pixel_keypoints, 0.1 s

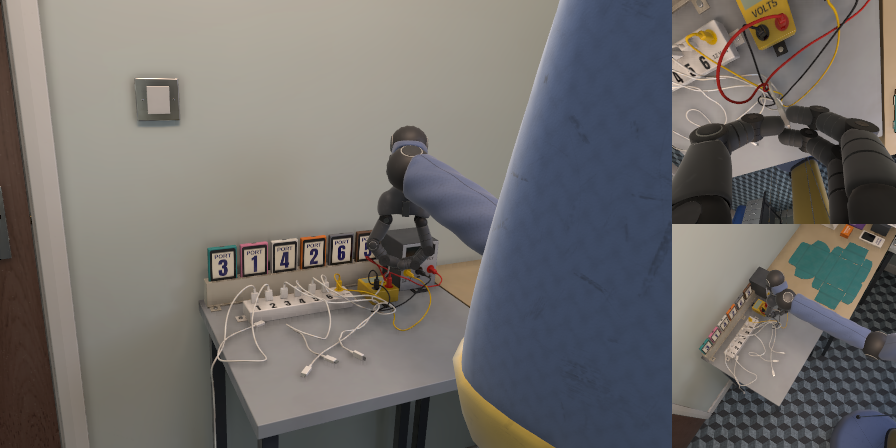R 137 94 1229, -5 97 22, 100 6 -3, 0, tips 0 -11 158, 15 11 160, -15 4 159. Base. Camera 602, 4 -95 -31

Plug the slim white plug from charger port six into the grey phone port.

R562475498554557499563558497t500511493i500487492m500499500 B500500500
